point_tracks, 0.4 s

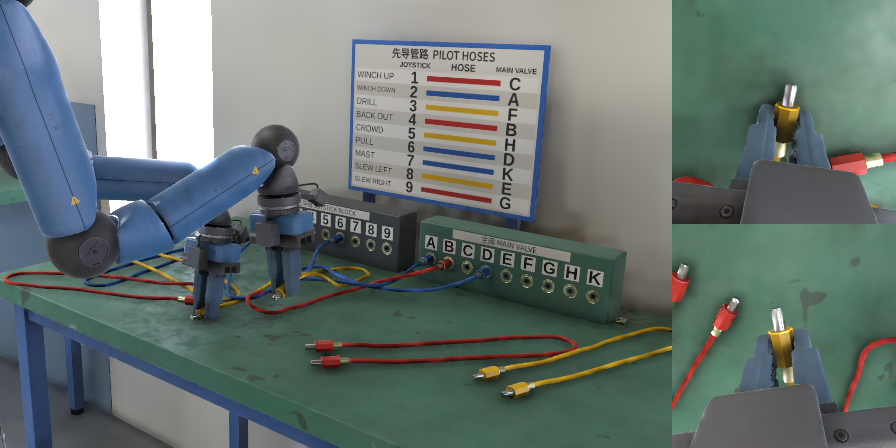R -81 101 1210, 6 97 22, -84 -7 54, 17. L -230 151 1322, -12 99 11, -81 -16 57, 17. Base. Camera 495, 2 -97 -25
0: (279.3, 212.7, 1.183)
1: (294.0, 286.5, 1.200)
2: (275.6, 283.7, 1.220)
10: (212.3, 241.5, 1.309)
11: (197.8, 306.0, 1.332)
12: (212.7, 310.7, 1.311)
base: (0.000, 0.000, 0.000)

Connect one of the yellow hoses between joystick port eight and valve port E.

0: (278.7, 208.2, 1.189)
1: (290.8, 280.3, 1.213)
2: (279.4, 279.8, 1.220)
10: (210.9, 220.7, 1.301)
11: (200.0, 287.0, 1.319)
12: (208.5, 289.3, 1.308)
